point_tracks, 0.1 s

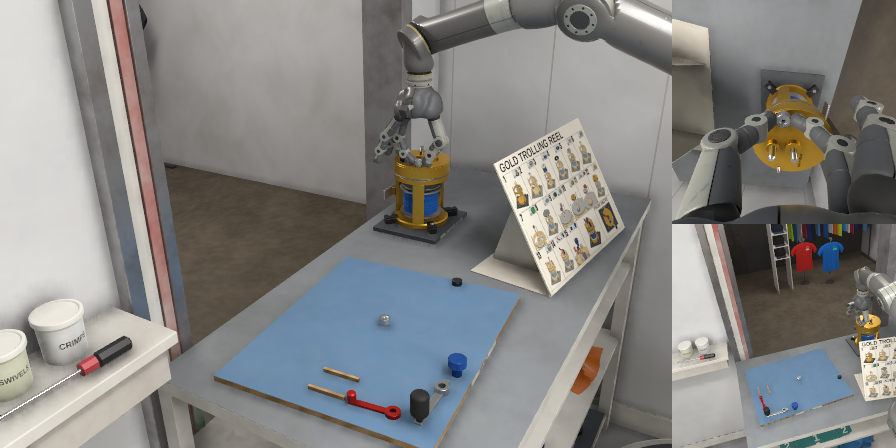R 200 -162 1582, 5 91 41, -86 -18 49, 16, tips 0 -22 176, 30 95 176, 0 18 178, -30 99 175. Base. Camera 1522, -4 -91 -41
0: (418.1, 107.4, 1.533)
1: (424.7, 157.1, 1.574)
2: (410.9, 155.2, 1.591)
3: (0.000, -0.022, 0.176)
4: (0.030, 0.095, 0.176)
5: (0.000, 0.018, 0.178)
6: (-0.030, 0.099, 0.175)
base: (0.000, 0.000, 0.000)

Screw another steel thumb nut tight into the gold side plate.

0: (417.8, 107.2, 1.531)
1: (424.5, 156.6, 1.574)
2: (410.5, 155.2, 1.588)
3: (0.000, -0.023, 0.176)
4: (0.030, 0.096, 0.176)
5: (0.000, 0.019, 0.178)
